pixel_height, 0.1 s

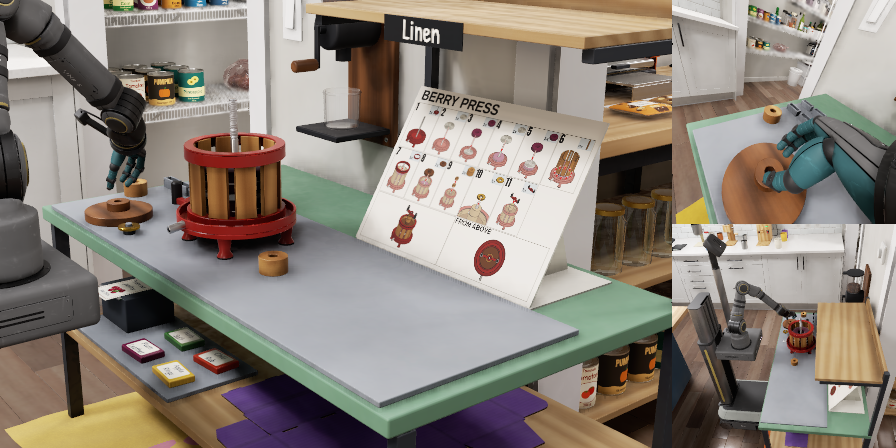R -411 477 1787, -43 88 18, 41 2 91, 32, tips 12 17 105, 18 62 105, 4 61 105. Base. Camera 558, 0 30 95, 100 0 0

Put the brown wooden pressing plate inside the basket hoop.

R117184074501498499501t500500500m500500500 B500500500
